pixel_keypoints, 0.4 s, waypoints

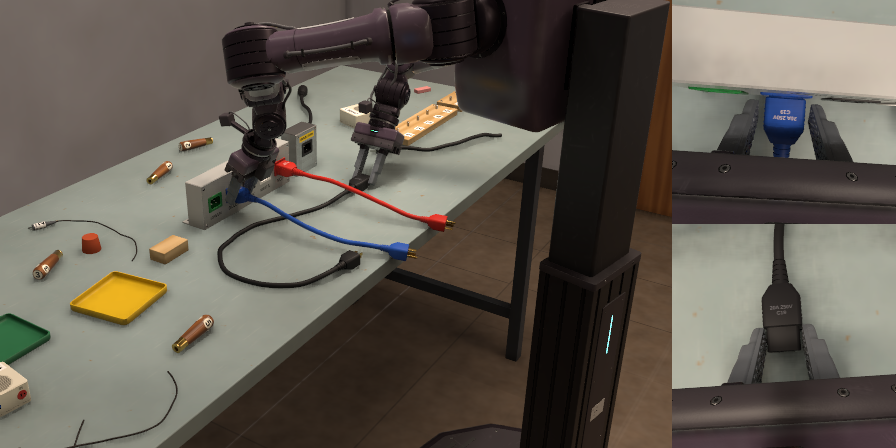R 67 -107 2001, -31 95 -5, -83 -24 50, 33. L -206 -65 1845, -35 70 62, 56 -38 74, 46. Base. Camera 834, 0 -89 -45

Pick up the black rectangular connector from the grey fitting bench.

R550346493534419500526415492 L426365487420421489398439486 B500500500
